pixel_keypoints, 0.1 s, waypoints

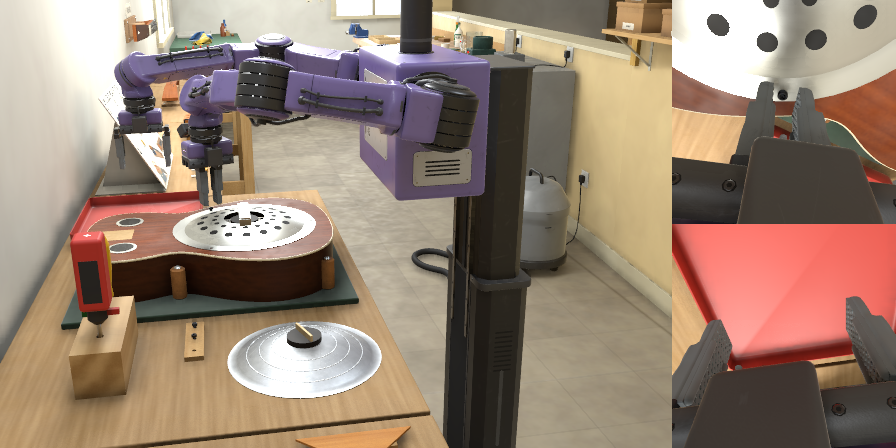R -451 -147 1723, 2 95 33, -99 7 -15, 94. L -262 -54 1524, 2 95 32, -87 17 -46, 18. Base. Camera 552, -2 -95 -32

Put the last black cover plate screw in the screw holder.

R305331501334404500285408500 L371386502367472503383467503 B500500500
